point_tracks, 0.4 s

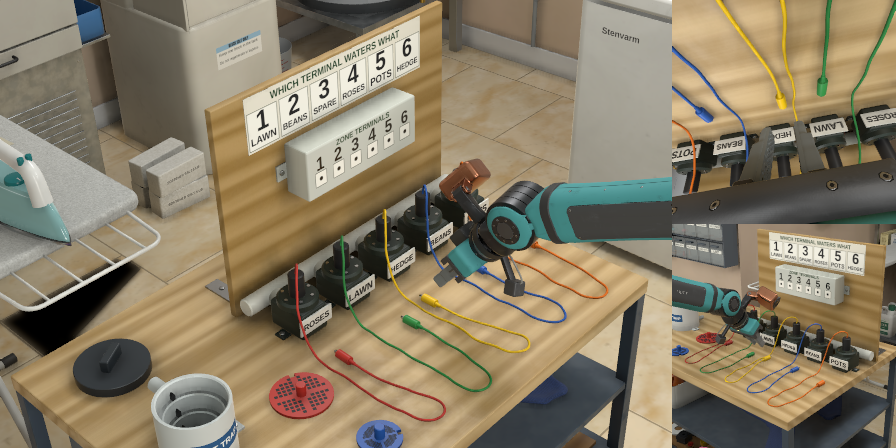R 187 84 1771, -40 43 81, -68 44 -58, 25. Camera 1144, -5 -83 -55
0: (484.5, 243.2, 1.674)
1: (455.5, 266.8, 1.784)
2: (438.7, 279.5, 1.758)

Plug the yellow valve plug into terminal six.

0: (482.8, 265.4, 1.700)
1: (449.8, 280.4, 1.811)
2: (432.6, 292.5, 1.785)
